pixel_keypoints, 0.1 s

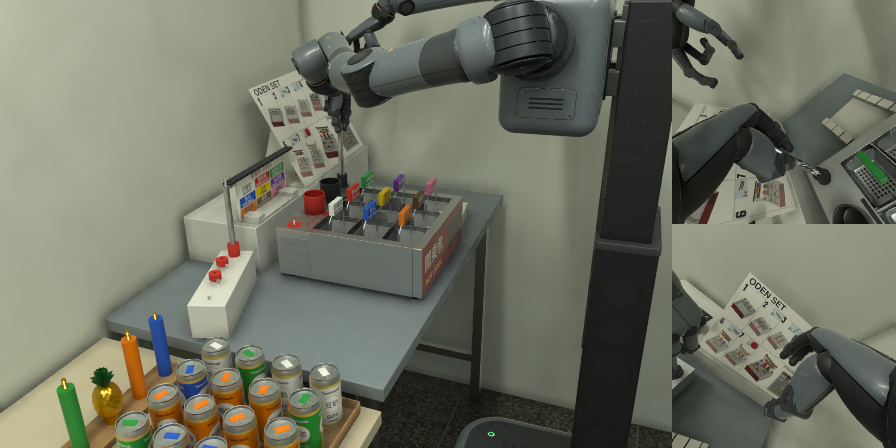R 70 -435 1782, 6 91 41, -91 -12 40, 68, tips 16 4 123, 27 88 125, 6 89 125, -13 40 66. L 11 -254 1676, 6 89 44, -45 42 -79, 4, tips 17 -34 123, 24 -55 124, 6 -54 124, -14 -43 56. Base. Camera 741, -5 -91 -40

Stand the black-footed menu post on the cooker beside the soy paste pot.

R522196500540264499509263501t500499500i500499500m500500500r500500500 L500285501500357499505351502t500501500i500499500m500499501r500500500 B500500500
